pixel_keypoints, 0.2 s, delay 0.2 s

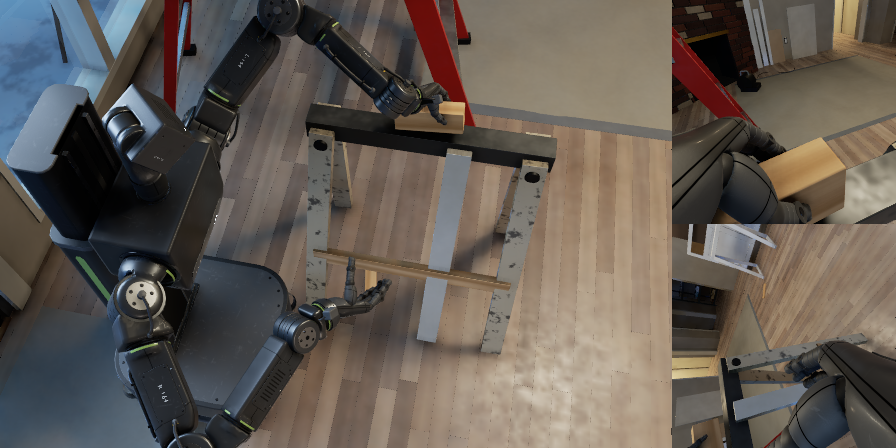R 68 99 1429, 37 -87 32, 74 49 47, 81, tips 13 -11 103, 17 89 104, 4 89 106, -11 90 102, -23 87 86. L 251 -257 1622, 56 52 64, -21 84 -50, 32, tips 13 -16 104, 18 -60 105, 4 -60 105, -10 -60 102, -23 -75 92. Camera 2098, -4 -51 -86

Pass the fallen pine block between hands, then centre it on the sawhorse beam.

R511652500t500500500i500500500m500500500r500500500l500501500 L584284502606344506608326501t502465487i499519495m500511497r500507498l500502500
